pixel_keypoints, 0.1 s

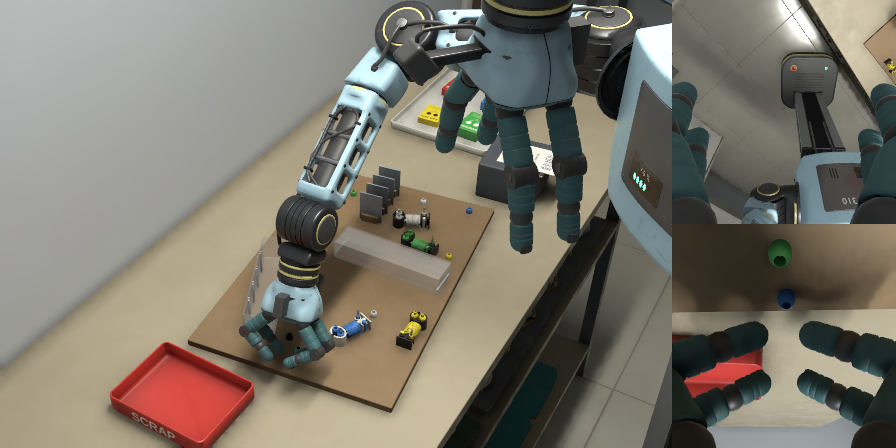R -79 208 1369, -17 95 25, 91 25 -33, 17, tips 19 -16 109, 19 16 109, -19 16 109, -19 -16 109. L 127 -35 706, 0 79 61, -32 -58 75, 112, tips 19 66 131, 19 -66 131, -19 -66 131, -19 66 131. Base. Camera 1040, 0 -79 -61

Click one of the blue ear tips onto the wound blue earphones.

R460604504434711505459723504t500500500i500500500m500500500r500500500 L684214500 B500500500
